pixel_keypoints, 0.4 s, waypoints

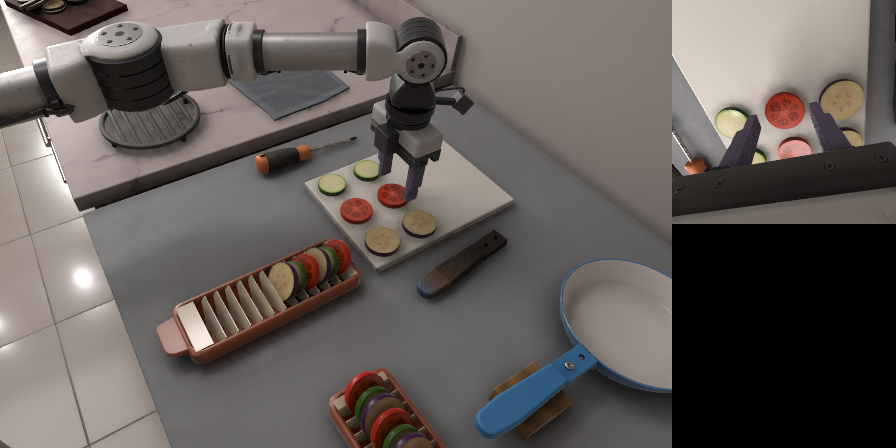R 99 -70 802, -3 67 74, 52 64 -56, 59. Base. Camera 593, 3 -67 -74

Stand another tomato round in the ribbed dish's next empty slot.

R569359522 B500500500
